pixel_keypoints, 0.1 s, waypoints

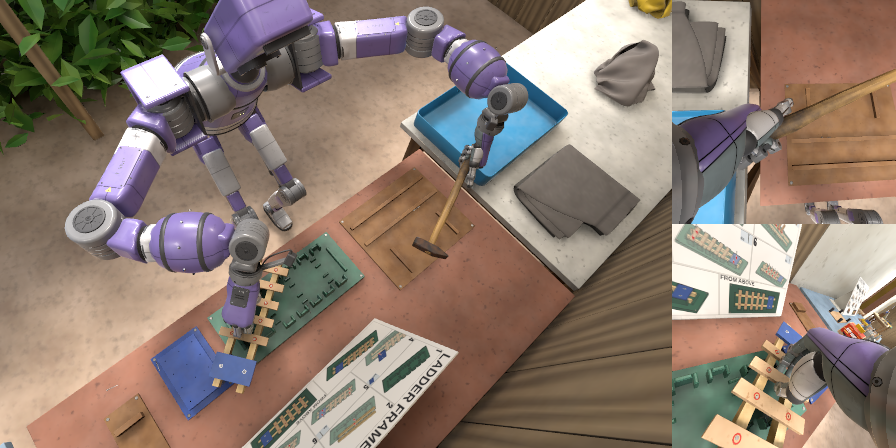R -194 208 865, -11 41 91, -22 88 -42, 13, tips 15 35 123, 23 63 125, 6 63 124, -10 43 56. L 309 -161 1055, -76 26 59, -58 -68 -46, 0, tips 64 -97 79, 22 -38 63, 5 -41 52, -12 -41 47. Base. Camera 1770, 8 -42 -90

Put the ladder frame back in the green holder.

R414613505420625501417637508t502520492i499489496m500490496r500500500 L655387499609407499613415499t500502501i500499495m500497500r499500500 B500501500
